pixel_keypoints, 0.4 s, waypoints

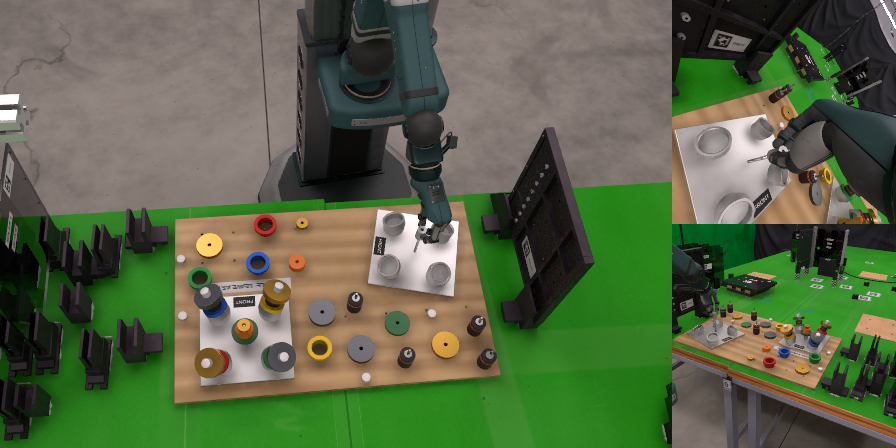R 191 10 1512, -17 53 83, 39 81 -43, 8, tips 14 32 124, 21 52 124, 4 59 125. Base. Camera 1448, 6 -48 -88

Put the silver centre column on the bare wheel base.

R604463507586504505590515508t499506499i500501500m500494497
